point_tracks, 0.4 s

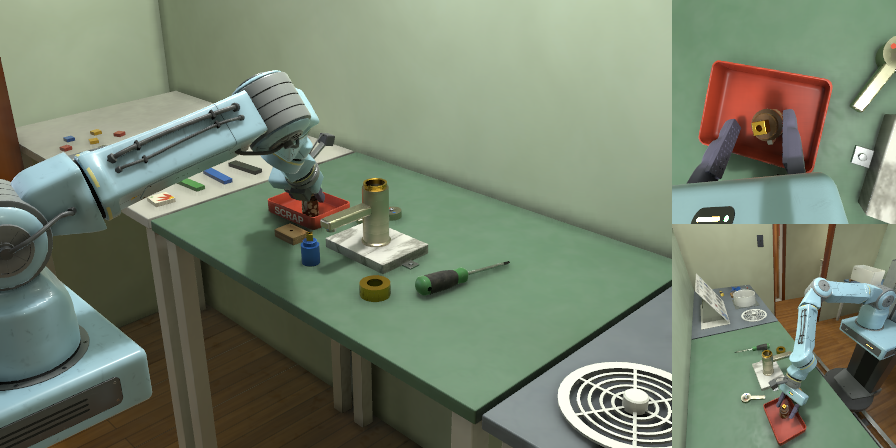R -37 -57 1644, 30 44 85, 91 14 -39, 52. Base. Camera 680, -4 -91 -42
0: (297.6, 166.4, 1.543)
1: (301.4, 193.3, 1.658)
2: (332.8, 197.6, 1.630)
base: (0.000, 0.000, 0.000)

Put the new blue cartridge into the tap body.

0: (297.3, 163.3, 1.537)
1: (301.2, 190.4, 1.653)
2: (332.7, 194.7, 1.625)
